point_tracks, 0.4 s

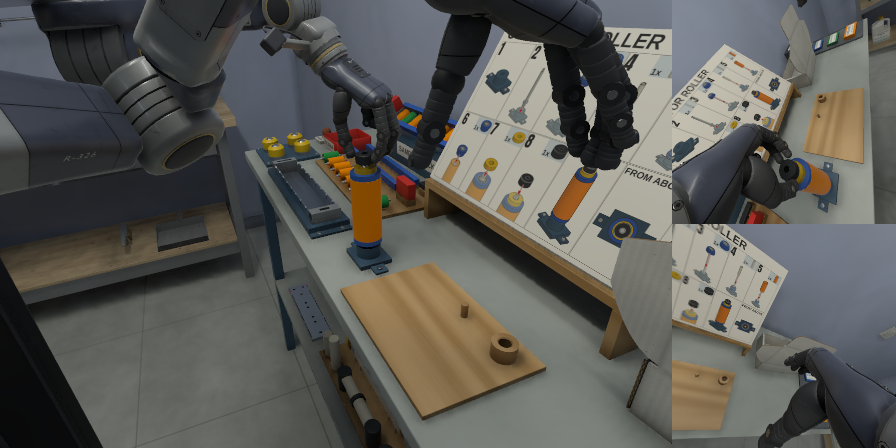R 122 -55 302, 7 88 48, 100 -5 -4, 96, tips 15 -12 123, 21 106 124, 4 106 125, -13 107 122, -28 104 102. L 44 -114 649, 7 88 47, -89 -16 43, 31, tips 15 -24 125, 24 -70 126, 6 -70 125, -10 -42 62, -22 -39 57. Base. Camera 412, -7 -88 -48
0: (526.6, -47.7, 0.245)
1: (421.7, 152.6, 0.305)
2: (583.1, 142.7, 0.300)
3: (0.015, -0.012, 0.123)
4: (0.021, 0.106, 0.124)
5: (0.004, 0.106, 0.125)
6: (-0.013, 0.107, 0.122)
7: (-0.028, 0.104, 0.102)
10: (360.1, 69.3, 0.592)
11: (348.5, 148.8, 0.659)
12: (378.3, 151.5, 0.638)
13: (0.015, -0.024, 0.125)
14: (0.024, -0.070, 0.126)
15: (0.006, -0.070, 0.125)
16: (-0.010, -0.042, 0.062)
17: (-0.022, -0.039, 0.057)
base: (0.000, 0.000, 0.000)

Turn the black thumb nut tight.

0: (527.4, -47.5, 0.245)
1: (422.4, 152.7, 0.305)
2: (583.8, 142.8, 0.300)
10: (360.2, 69.8, 0.591)
11: (347.3, 152.5, 0.645)
12: (379.0, 148.7, 0.651)
14: (0.023, -0.070, 0.126)
16: (-0.010, -0.042, 0.064)
17: (-0.021, -0.039, 0.059)
